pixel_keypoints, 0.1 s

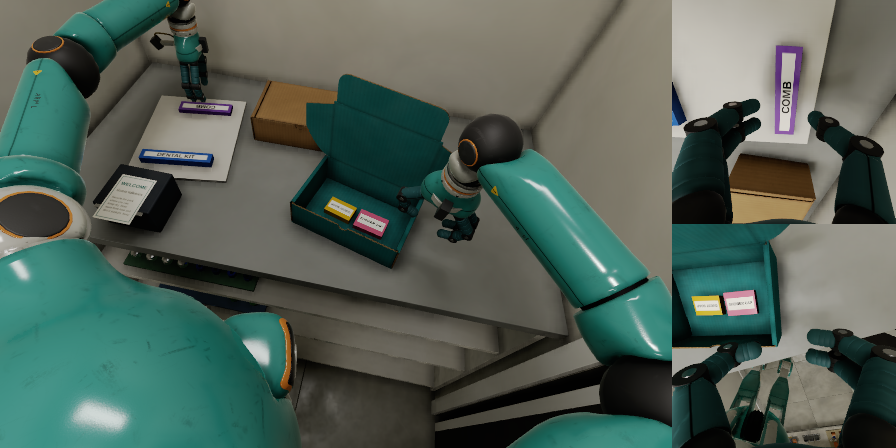R 167 -3 636, -8 40 91, 88 47 -12, 44, tips 0 -31 130, 12 30 131, -12 30 131. L -353 -355 906, -8 56 83, 2 -83 56, 52, tips 0 36 146, 12 -34 147, -12 -34 146. Base. Camera 667, 7 -55 -83

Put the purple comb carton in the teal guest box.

R615449500t500500500i500500500m500501500 L353234512369288513363315509t500501500i500500500m500500500 B500500500
